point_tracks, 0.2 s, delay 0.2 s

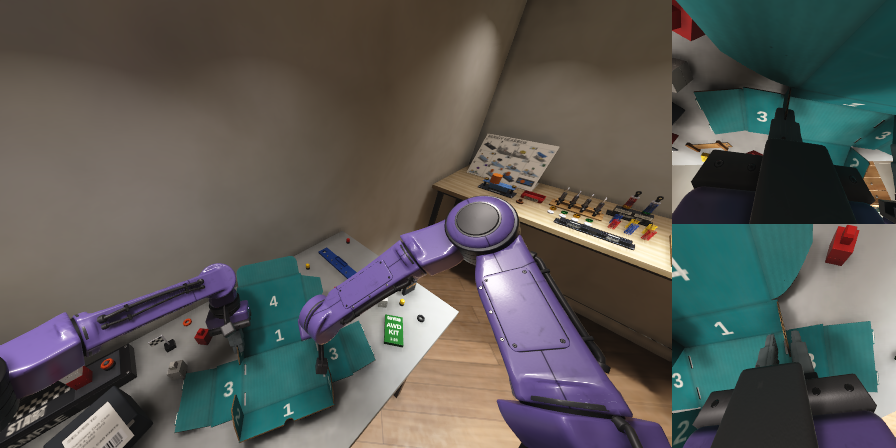R -57 300 641, -13 50 86, 95 -18 25, 22. L -264 330 609, 9 93 35, 95 -18 25, 2. Base. Camera 689, 0 -81 -58
0: (318.0, 322.6, 0.539)
1: (308.0, 329.8, 0.636)
2: (322.3, 325.5, 0.647)
10: (226.5, 309.2, 0.567)
11: (242.1, 343.2, 0.612)
12: (233.5, 345.8, 0.606)
base: (0.000, 0.000, 0.000)

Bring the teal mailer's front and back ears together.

0: (317.0, 309.2, 0.513)
1: (309.5, 330.9, 0.593)
2: (324.8, 326.3, 0.603)
10: (225.0, 339.8, 0.511)
11: (241.9, 355.1, 0.596)
12: (233.9, 357.6, 0.591)
